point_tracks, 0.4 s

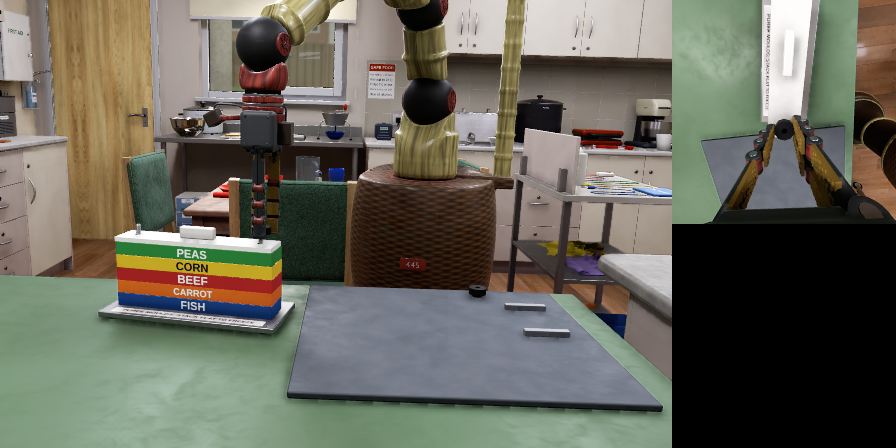R -119 -1 977, -3 98 19, 10 -19 98, 28. Base. Camera 363, 3 -98 -20
0: (261.7, 147.7, 0.954)
1: (258.0, 225.4, 0.954)
2: (264.5, 219.7, 1.001)
base: (0.000, 0.000, 0.000)

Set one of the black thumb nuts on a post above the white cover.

0: (261.7, 151.7, 0.955)
1: (254.1, 228.3, 0.962)
2: (268.3, 224.4, 0.995)
